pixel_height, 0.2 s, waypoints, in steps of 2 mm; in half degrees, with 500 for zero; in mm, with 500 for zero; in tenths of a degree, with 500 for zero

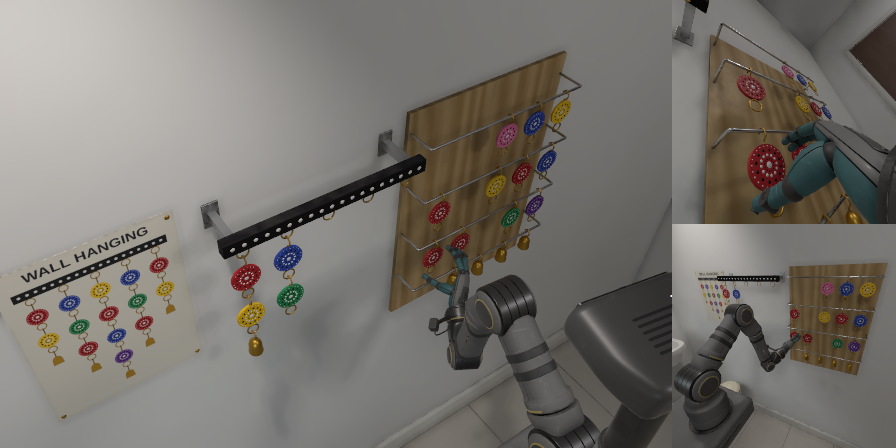R 242 1141 1063, -55 1 83, 63 -65 43, 72, tips 13 -3 105, 18 82 105, 3 82 105. Base. Camera 2167, 0 69 72, 100 -1 0

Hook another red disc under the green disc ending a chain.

R431256513500500500501t500500500i500500500m500500500 B500500500
